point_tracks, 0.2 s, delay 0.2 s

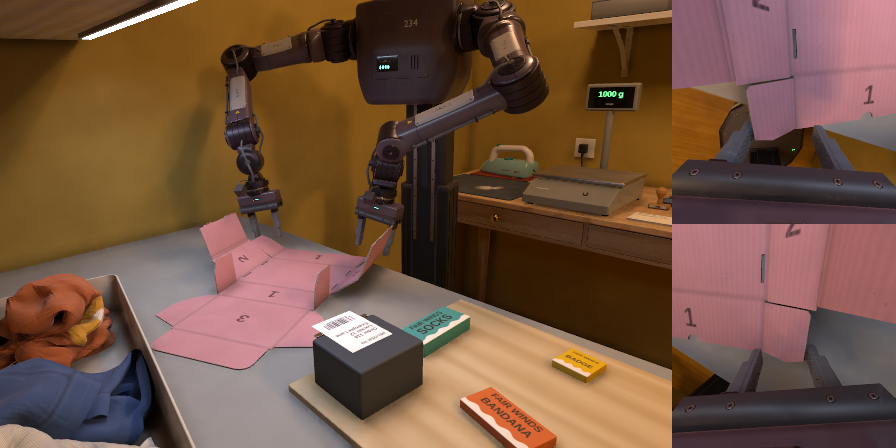R -189 31 1299, 21 96 18, -95 15 27, 53. L 94 55 1183, -15 93 33, -83 -30 47, 70. Base. Camera 442, -4 -96 -29
0: (257.3, 192.3, 1.277)
1: (279.4, 232.1, 1.290)
2: (255.8, 235.9, 1.309)
10: (380.2, 199.8, 1.144)
11: (356.6, 238.9, 1.204)
12: (387.4, 250.2, 1.162)
base: (0.000, 0.000, 0.000)

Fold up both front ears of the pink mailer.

0: (264.8, 182.5, 1.262)
1: (286.8, 222.0, 1.266)
2: (269.3, 226.9, 1.282)
10: (370.6, 187.4, 1.147)
11: (348.6, 227.3, 1.197)
12: (366.3, 235.5, 1.174)
